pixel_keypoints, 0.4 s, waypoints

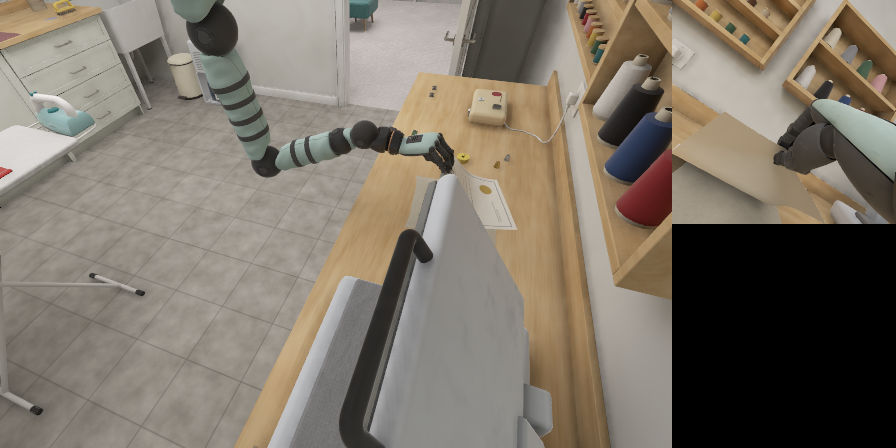R 299 -161 924, 72 63 30, 61 -35 -71, 0, tips 15 39 125, 21 50 126, 5 48 126, -11 47 122, -28 48 110. Base. Camera 1592, -4 -69 -72

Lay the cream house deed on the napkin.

R560392554585438555590434556t501515495i499491496m500496498r500500500 B500500500
